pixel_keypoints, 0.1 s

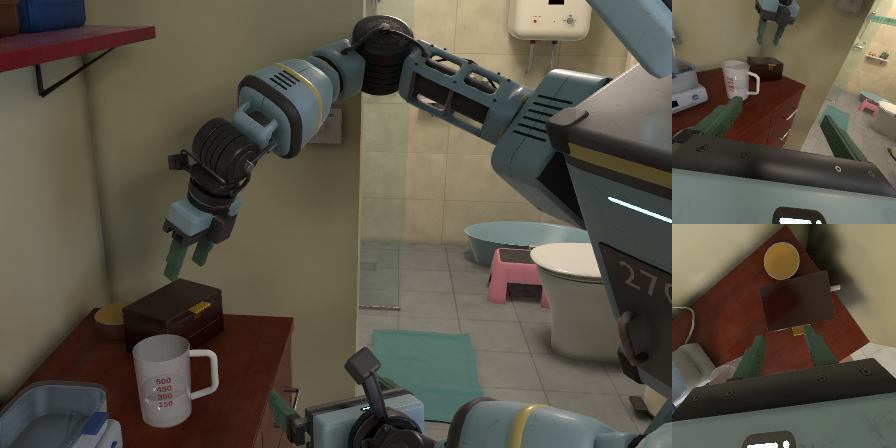R -228 61 1023, -38 78 51, 49 -30 82, 53. L -11 190 759, -42 -14 90, 91 -10 41, 110. Camera 1354, 1 -94 -34

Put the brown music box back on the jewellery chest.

R372459492331563493363539494 L539815500
